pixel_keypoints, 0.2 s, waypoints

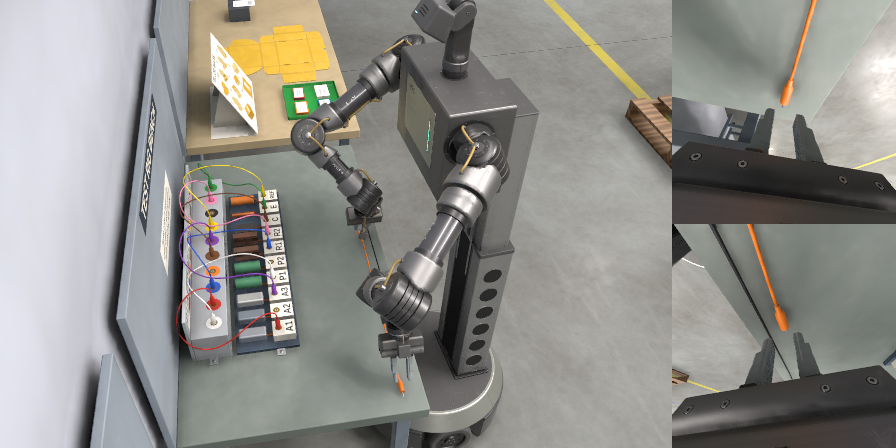R 84 6 2102, -4 36 93, -99 12 -9, 26. L 175 401 1674, 8 95 30, 99 -11 10, 26. Base. Camera 1494, -2 -73 -68

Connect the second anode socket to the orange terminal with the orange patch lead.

R526489510 L562673512 B500500500
